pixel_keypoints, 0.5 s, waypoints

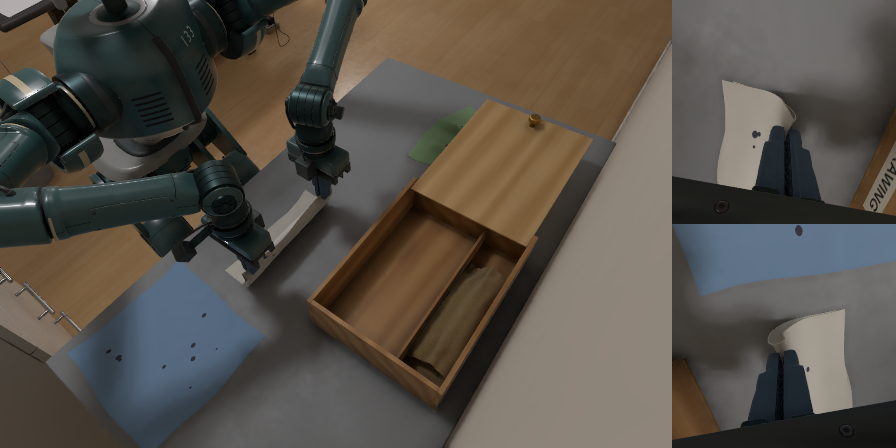R -150 72 784, 6 58 81, -80 -46 39, 3. L -26 -65 875, 6 59 81, 78 48 -41, 3. Base. Camera 739, -6 -59 -80

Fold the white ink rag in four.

R412523515432584512421573514 L491405514501473511491463514
